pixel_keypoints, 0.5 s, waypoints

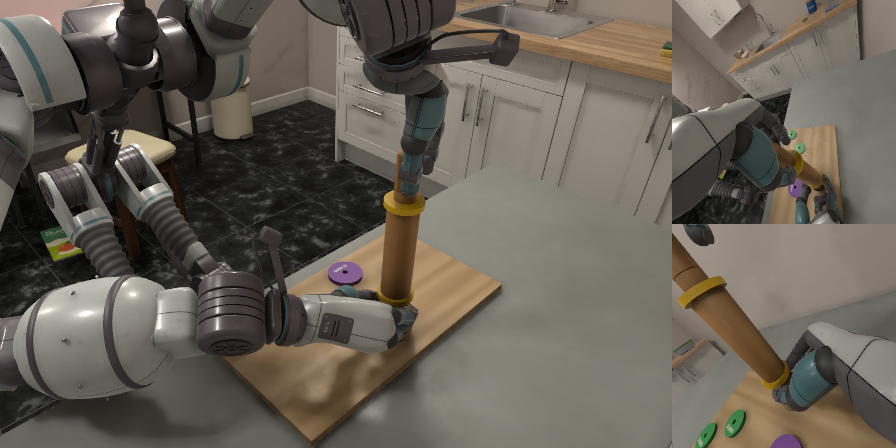R 83 120 782, 48 -1 88, 84 30 -45, 11, tips 23 35 153, 23 78 155, 9 56 79. L 97 -67 661, -2 83 55, -27 53 -81, 39, tips 22 -28 153, 33 -87 154, 9 -88 154. Camera 1411, 2 -84 -55

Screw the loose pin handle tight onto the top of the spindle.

R519642500549617497561625504t504532489i505472490m500500500 L585275504572430511577405496t500495500i500503500m500504500
